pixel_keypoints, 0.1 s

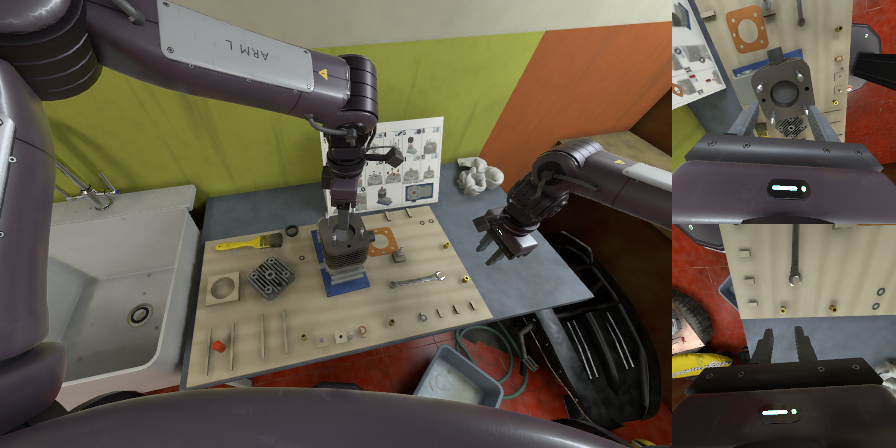R 381 77 638, 0 62 79, -26 -76 59, 30. L 20 -29 561, 1 62 79, -10 78 -61, 70. Base. Head 3 52. Camera 1495, 0 -61 -79

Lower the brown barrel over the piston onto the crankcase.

R674501500 L509416499503503502512458498 B500500500 E500500
